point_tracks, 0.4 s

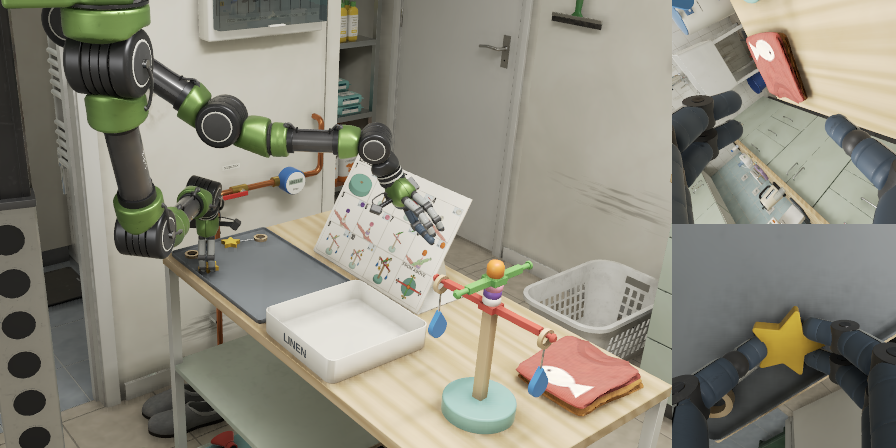R -329 101 2091, -3 91 41, 4 41 -91, 24, tips 0 -20 145, 12 21 146, -12 21 146. L 212 20 1786, 57 78 -24, -3 31 95, 60, tips 0 39 145, 12 -38 147, -12 -38 147. Base. Camera 964, 3 -92 -40
0: (206.5, 219.6, 2.042)
1: (208.8, 258.1, 2.111)
2: (207.0, 265.8, 2.070)
3: (0.000, -0.020, 0.145)
4: (0.012, 0.021, 0.146)
5: (-0.012, 0.021, 0.146)
10: (398.7, 190.1, 1.815)
11: (428.2, 237.5, 1.824)
12: (433.4, 226.6, 1.748)
13: (0.000, 0.039, 0.145)
14: (0.012, -0.038, 0.147)
15: (-0.012, -0.038, 0.147)
base: (0.000, 0.000, 0.000)

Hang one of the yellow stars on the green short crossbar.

0: (210.3, 211.1, 2.015)
1: (212.6, 250.9, 2.080)
2: (211.3, 256.3, 2.054)
3: (0.000, -0.013, 0.142)
4: (0.012, 0.014, 0.144)
5: (-0.012, 0.014, 0.144)
10: (398.7, 190.2, 1.815)
11: (428.2, 237.5, 1.824)
12: (433.4, 226.7, 1.749)
13: (0.000, 0.039, 0.146)
15: (-0.012, -0.037, 0.147)
